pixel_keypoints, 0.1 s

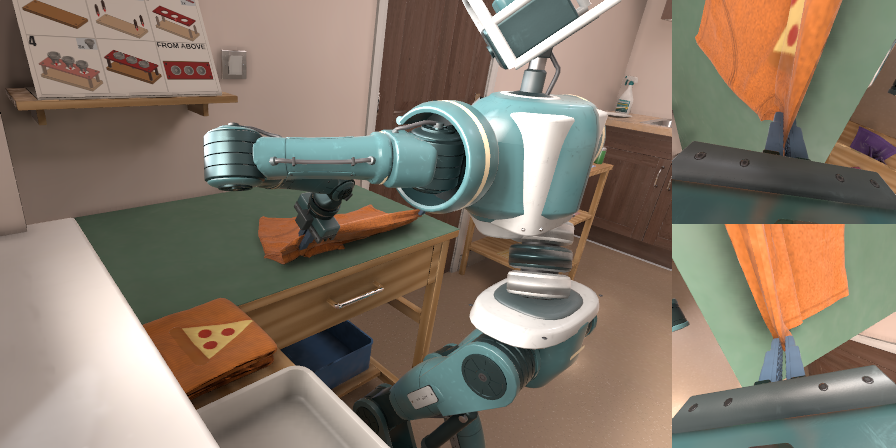R 254 -44 1303, -37 63 68, -53 -75 41, 7. L -80 44 1041, -39 63 67, 51 76 -41, 4. Base. Camera 516, 7 -92 -39

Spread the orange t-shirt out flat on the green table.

R608439495591488493584476496 L487483494471537494467529492 B500500500
